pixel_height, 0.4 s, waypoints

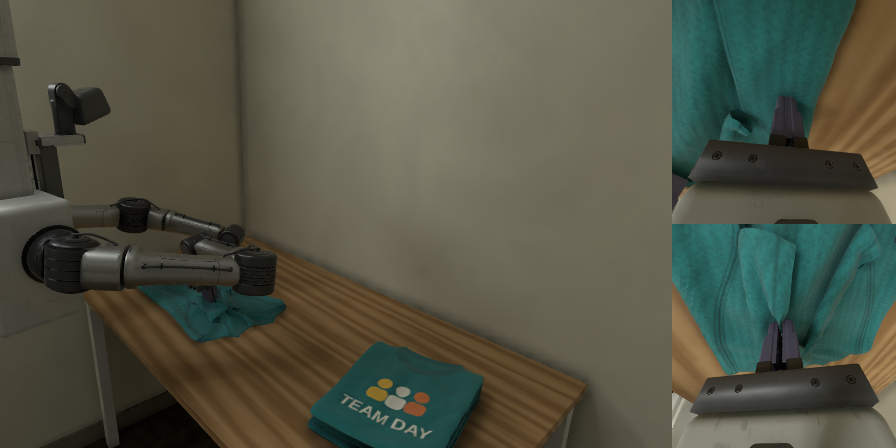R -367 627 1262, 12 98 16, 60 -20 78, 3. L -325 665 1433, 4 100 3, 79 -5 62, 0. Base. Camera 690, 1 29 96, 100 -3 0

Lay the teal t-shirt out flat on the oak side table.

R209295063501500500503 L235286014499501500500 B500500499
